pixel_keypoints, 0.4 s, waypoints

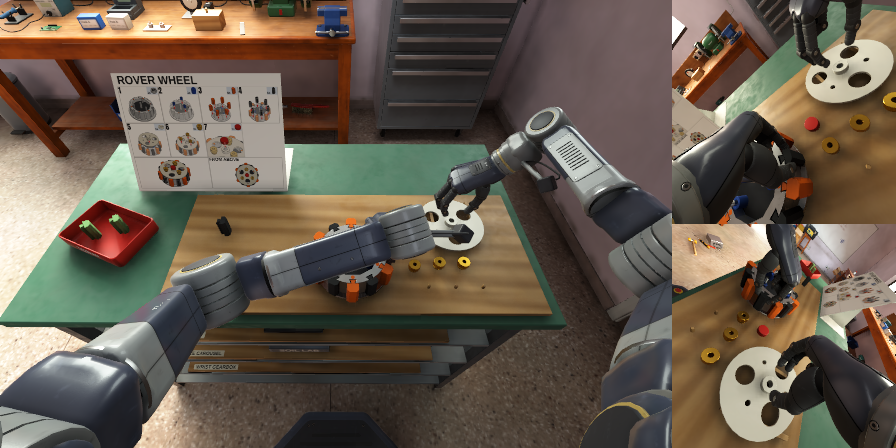R 285 -35 728, -1 61 79, -100 -1 -1, 38, tips 15 20 125, 24 73 125, 6 73 125, -10 40 66, -21 39 59. L 115 59 674, -1 65 76, 0 76 -65, 11, tips 15 -27 124, 16 -59 125, 7 -45 63, -10 -43 56, -22 -42 51. Base. Head 0 52. Camera 637, 0 -61 -79

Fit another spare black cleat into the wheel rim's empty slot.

R637420500631477500607477500t500500500i500500500m500500500r500501499l500500499 L560483498552548495550528502t500502500i500498500m500501500r500501500l501501500 B500500500 E500500
